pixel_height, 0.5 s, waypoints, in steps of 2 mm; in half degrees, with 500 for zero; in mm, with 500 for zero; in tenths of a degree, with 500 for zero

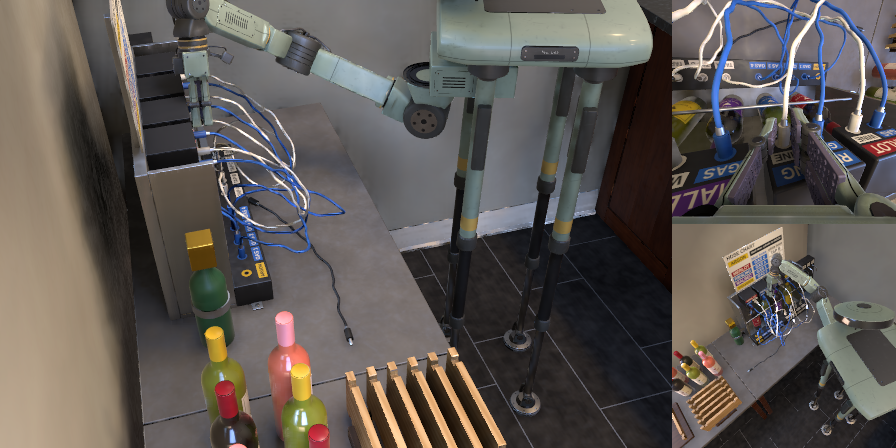R -324 802 1404, 3 95 -31, 27 -31 -91, 18. Base. Camera 1924, -2 62 78, 100 3 0

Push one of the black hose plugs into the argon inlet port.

R203107571500500499509 B500500500
